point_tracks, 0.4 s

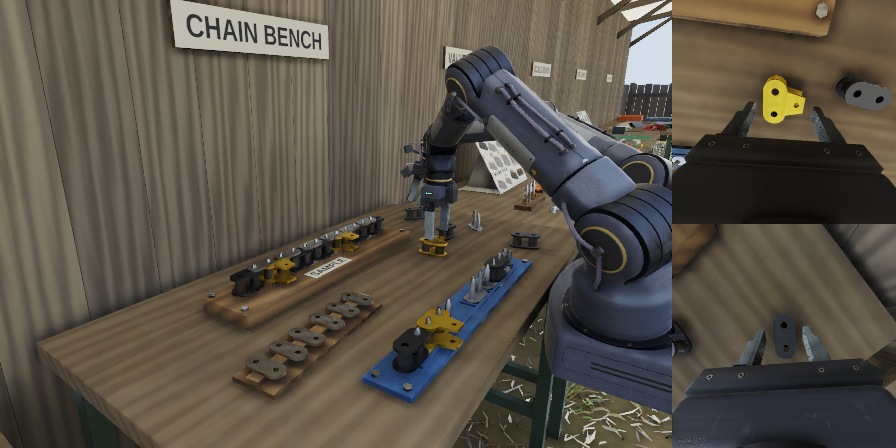R 260 -81 1429, -34 93 16, -29 -27 92, 53. L 260 15 1117, 2 96 28, 59 -24 77, 81. Base. Camera 397, -2 -96 -28
0: (427.6, 163.8, 1.410)
1: (419.0, 200.7, 1.395)
2: (408.9, 196.0, 1.462)
10: (437.9, 183.0, 1.083)
11: (443.8, 224.2, 1.156)
12: (427.5, 234.0, 1.078)
base: (0.000, 0.000, 0.000)

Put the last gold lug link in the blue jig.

0: (427.3, 167.6, 1.413)
1: (419.0, 204.6, 1.399)
2: (408.8, 199.7, 1.465)
10: (437.3, 187.8, 1.087)
11: (443.2, 228.6, 1.159)
12: (427.0, 238.7, 1.081)
